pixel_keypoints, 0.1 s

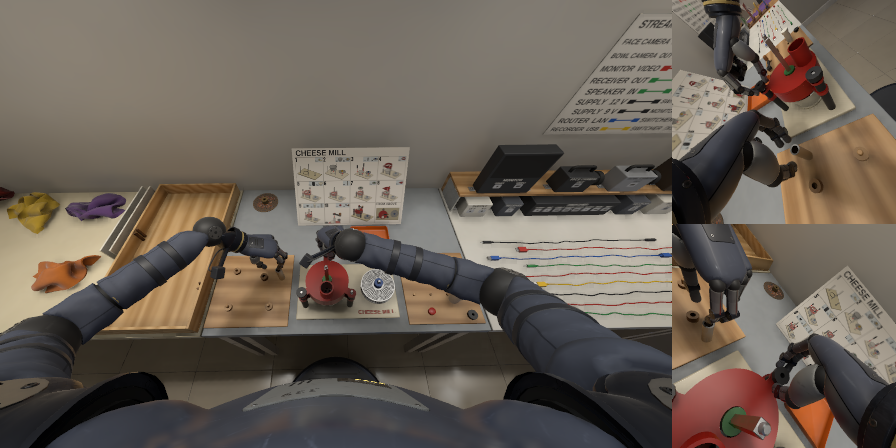R -28 88 719, -1 58 81, -43 -73 52, 22, tips 15 29 124, 24 66 125, 7 66 125, -10 42 57, -22 41 51. L -201 128 725, 0 58 81, -98 15 -11, 29, tips 15 -24 124, 24 -69 125, 7 -69 125, -10 -40 66, -21 -39 60. Base. Head 0 54. Camera 1626, 0 -58 -81

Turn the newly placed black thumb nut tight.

R489508499490547504490535495t502506499i499496499m500495499r500500500l500501499 L425531500425562499444558501t500500500i500500500m500500500r500500501l501500500 B500500500
